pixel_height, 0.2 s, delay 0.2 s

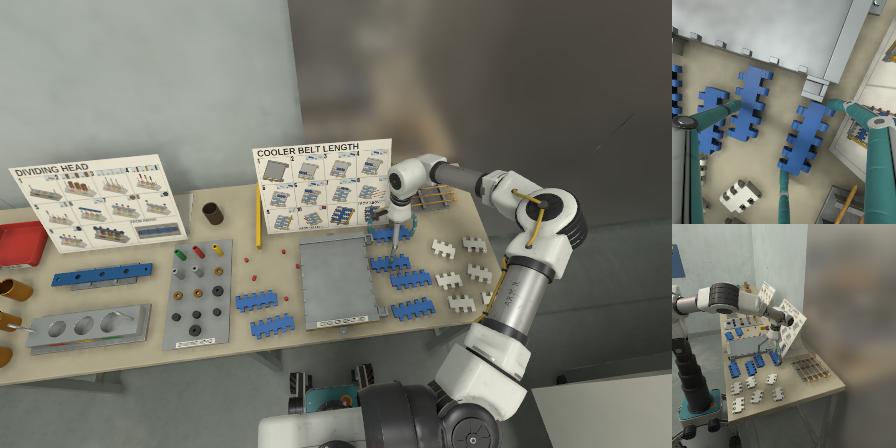R 178 974 484, -1 98 -17, 9 17 98, 144, tips 0 -77 199, 68 39 199, -68 40 199. Base. Head -6 60. Camera 996, 0 87 49, 100 0 0

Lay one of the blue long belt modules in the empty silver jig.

R391238047500500500484t500500500i493498502m508497502 B500500500
